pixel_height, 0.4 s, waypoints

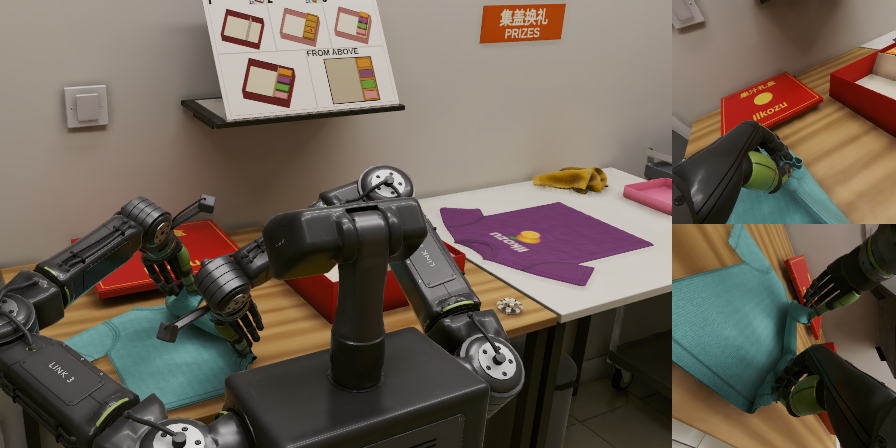R -128 678 1118, 40 89 22, -49 0 87, 0, tips 16 44 122, 21 57 125, 4 55 124, -12 52 122, -27 54 110. L -238 637 1258, 35 93 14, 36 0 -93, 0, tips 16 -44 122, 21 -57 125, 4 -56 124, -13 -52 122, -27 -54 109. Base. Camera 731, 1 37 93, 100 -4 0

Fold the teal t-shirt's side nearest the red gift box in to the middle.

R236351049503500495500t501509496i499493498m500499499r500500500l500501500 L177294081501495495501t501492497i499509497m500501500r500500500l500499500 B500500500
